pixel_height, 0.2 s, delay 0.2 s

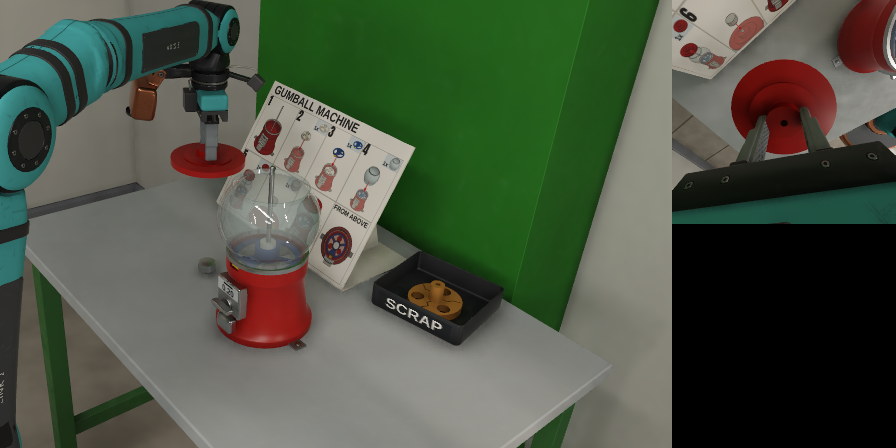R -185 551 1247, 0 100 0, 32 0 -95, 40. Camera 776, 5 48 87, 100 -9 0

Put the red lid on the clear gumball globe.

R229124304500500500460
